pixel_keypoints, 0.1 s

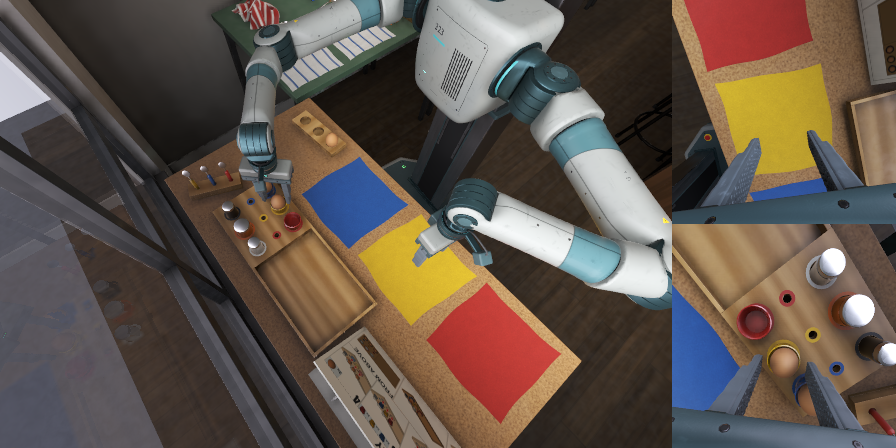R -179 -80 926, 0 42 91, -99 -10 5, 62. L 233 73 766, 0 42 91, -85 48 -22, 66. Base. Camera 892, -1 -42 -91

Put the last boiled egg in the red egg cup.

R433408474 L607515500 B500500500
